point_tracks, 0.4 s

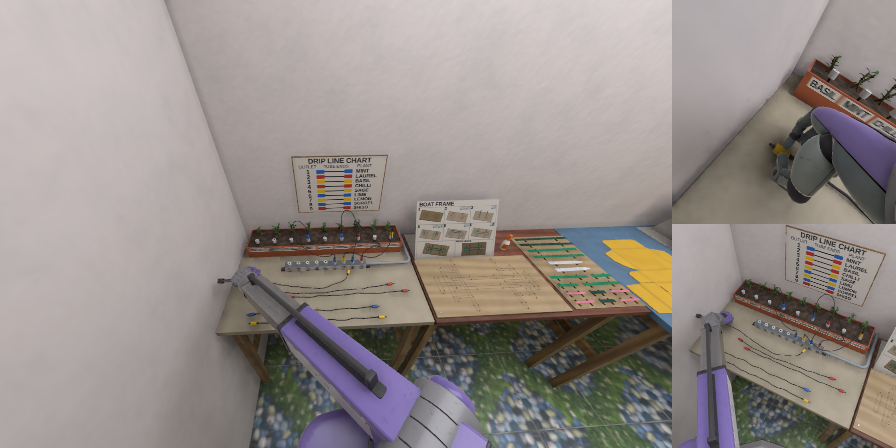R -413 278 1042, -21 76 62, -8 -64 76, 0, tips 18 36 104, 19 58 104, 7 32 70, -8 29 64, -17 31 56. Base. Camera 893, 0 -76 -64
0: (245.3, 266.2, 0.968)
1: (245.8, 284.5, 1.035)
2: (246.7, 280.9, 1.050)
3: (0.018, 0.036, 0.104)
4: (0.019, 0.058, 0.104)
5: (0.007, 0.032, 0.070)
6: (-0.008, 0.029, 0.064)
7: (-0.017, 0.031, 0.056)
base: (0.000, 0.000, 0.000)

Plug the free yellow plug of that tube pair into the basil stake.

0: (245.6, 267.7, 0.974)
1: (246.0, 285.8, 1.040)
2: (247.0, 282.2, 1.055)
3: (0.018, 0.042, 0.100)
4: (0.020, 0.053, 0.101)
6: (-0.009, 0.029, 0.063)
7: (-0.016, 0.031, 0.057)
